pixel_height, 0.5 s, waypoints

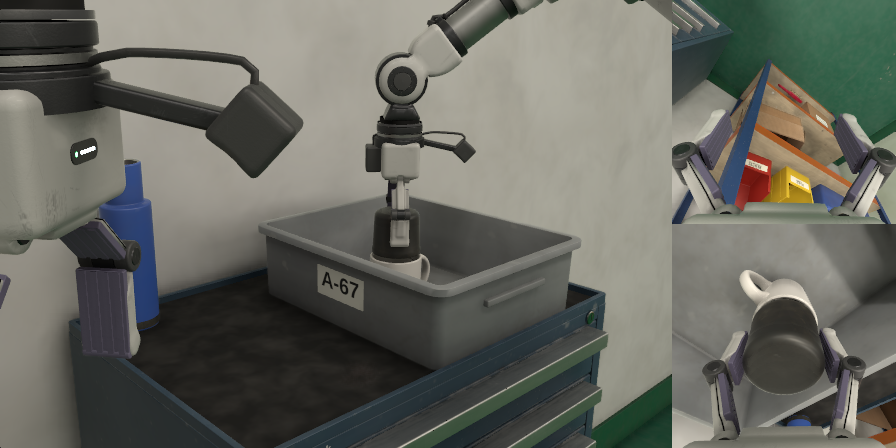R 89 305 1016, 0 100 0, 0 0 -100, 67. L -118 158 269, 0 100 0, -17 0 -99, 96. Camera 435, 0 28 96, 100 0 0

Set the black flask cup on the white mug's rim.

R396236122500500500528 L051410277500500500500
